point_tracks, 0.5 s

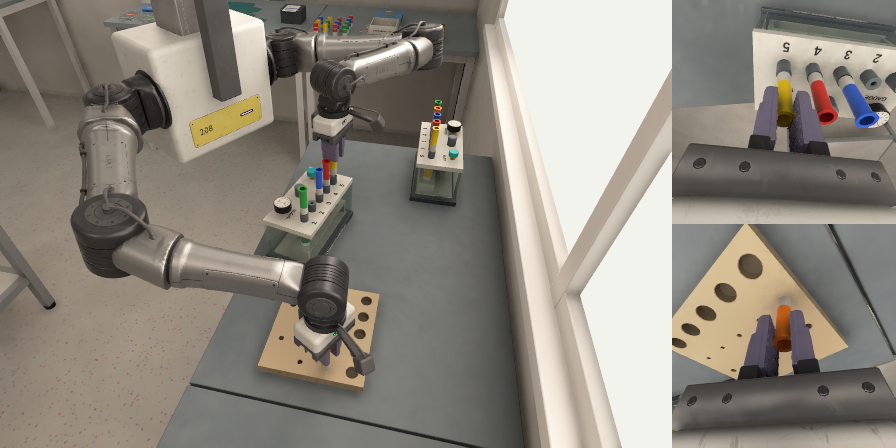R -19 224 737, -1 74 67, -67 49 -55, 15. L -6 -166 971, -1 74 67, -47 59 -66, 15. Base. Camera 739, 1 -74 -67
0: (323.7, 308.2, 0.657)
1: (331.3, 342.8, 0.747)
2: (317.6, 355.9, 0.727)
10: (332.3, 103.6, 0.890)
11: (328.6, 155.3, 0.959)
12: (335.8, 148.2, 0.982)
base: (0.000, 0.000, 0.000)

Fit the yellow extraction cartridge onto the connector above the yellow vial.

0: (323.5, 308.2, 0.657)
1: (330.6, 343.2, 0.746)
2: (318.1, 355.2, 0.728)
10: (332.2, 107.0, 0.895)
11: (330.1, 158.1, 0.965)
12: (334.1, 151.1, 0.987)
